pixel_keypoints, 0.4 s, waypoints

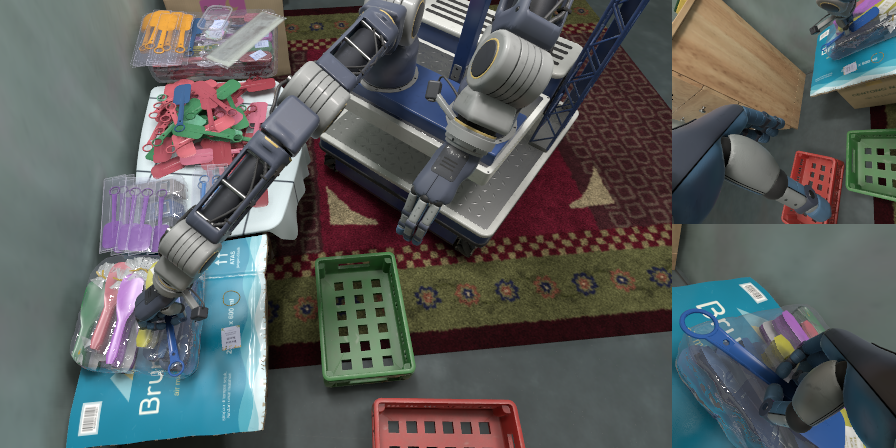R -322 194 750, 4 64 77, -96 24 -15, 5, tips 14 23 90, 16 46 92, 5 37 62, -8 34 55. L 131 -23 593, 1 53 85, 64 -66 40, 81, tips 13 10 103, 18 -89 104, 3 -89 105, -11 -90 102. Camera 1065, -1 -53 -85

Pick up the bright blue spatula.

R305602498338646498327651500t500504499i500498498m500500497r500500498 L602396500603445500566509500
